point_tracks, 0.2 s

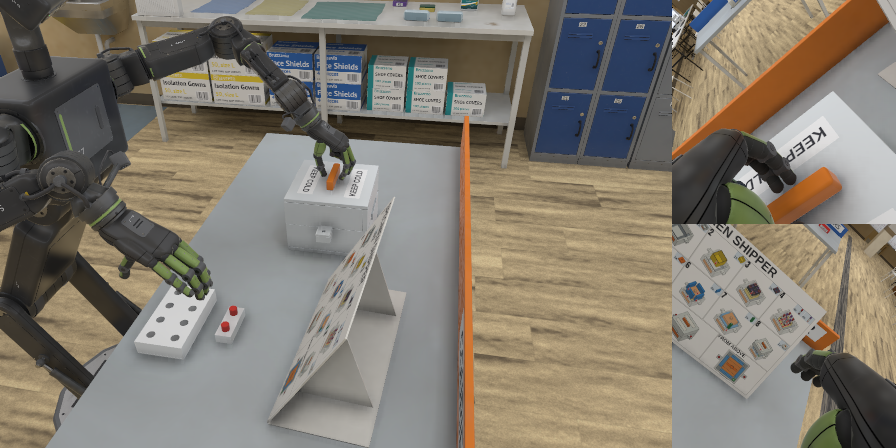R -277 93 873, 1 82 57, 98 10 -17, 96, tips 15 -25 116, 21 118 116, 4 119 118, -12 119 114, -28 112 97. L -7 -132 1392, 2 82 58, -98 -10 17, 33, tips 15 -23 124, 24 -71 125, 7 -72 125, -10 -41 58, -22 -40 54. Base. Camera 865, -1 -82 -57
0: (149.3, 219.4, 0.805)
1: (132.1, 276.1, 0.883)
2: (198.1, 284.8, 0.863)
3: (0.015, -0.025, 0.116)
4: (0.021, 0.118, 0.116)
5: (0.004, 0.119, 0.118)
6: (-0.012, 0.119, 0.114)
7: (-0.028, 0.112, 0.097)
10: (331.3, 129.4, 1.323)
11: (322.2, 171.0, 1.396)
12: (342.3, 172.8, 1.387)
13: (0.015, -0.023, 0.124)
14: (0.024, -0.071, 0.125)
15: (0.007, -0.072, 0.125)
16: (-0.010, -0.041, 0.058)
17: (-0.022, -0.040, 0.054)
base: (0.000, 0.000, 0.000)

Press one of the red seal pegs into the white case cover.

0: (149.2, 219.3, 0.805)
1: (132.0, 276.1, 0.883)
2: (198.0, 284.7, 0.863)
3: (0.015, -0.025, 0.115)
7: (-0.028, 0.115, 0.094)
10: (331.4, 121.8, 1.311)
11: (321.9, 164.1, 1.385)
12: (342.7, 165.9, 1.376)
13: (0.015, -0.022, 0.124)
14: (0.024, -0.072, 0.125)
16: (-0.010, -0.041, 0.062)
17: (-0.021, -0.039, 0.058)
